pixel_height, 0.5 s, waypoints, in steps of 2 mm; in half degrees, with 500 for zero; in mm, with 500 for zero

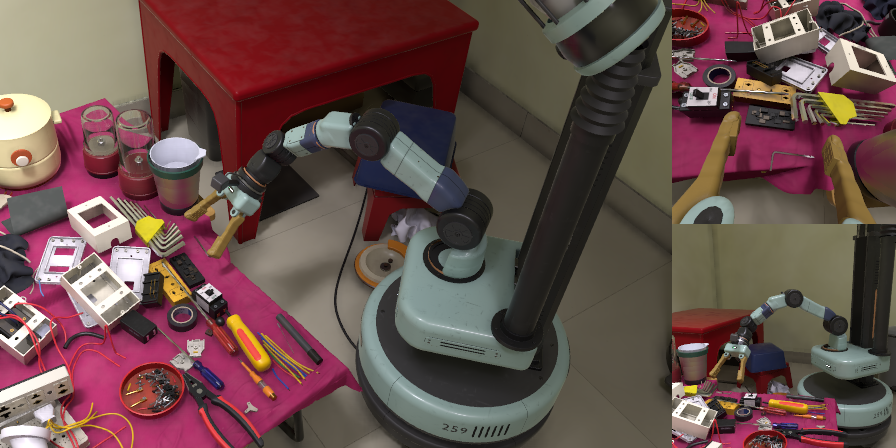R -176 1040 1050, -63 69 -36, -50 0 87, 99. Camera 1391, 5 69 72, 100 -8 0

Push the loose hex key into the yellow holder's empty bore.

R203249154501489498460
